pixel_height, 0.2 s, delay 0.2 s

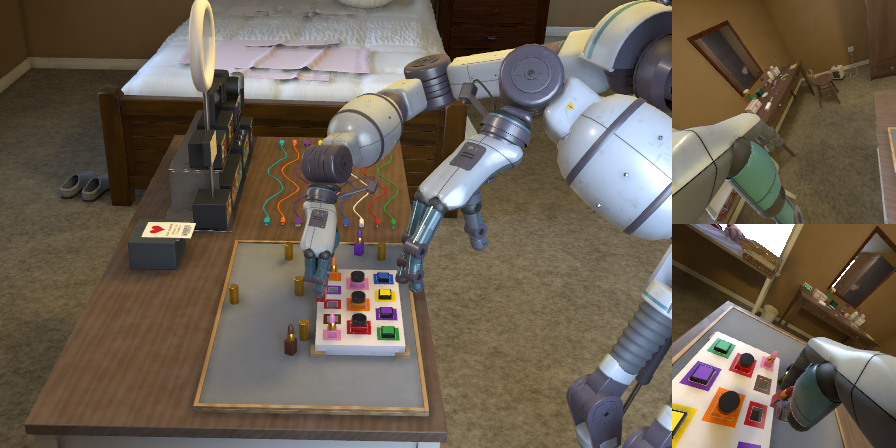R -18 873 1413, -2 100 -1, -23 -2 -97, 4, tips 21 42 153, 24 75 154, 9 56 78. L 155 531 937, 0 100 0, 74 0 67, 119, tips 22 14 152, 30 -130 154, 6 -130 154. Camera 962, 1 46 89, 100 -2 0

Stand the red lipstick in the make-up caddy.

R331283082500482498496t503512497i502487496m500500500 L444255432
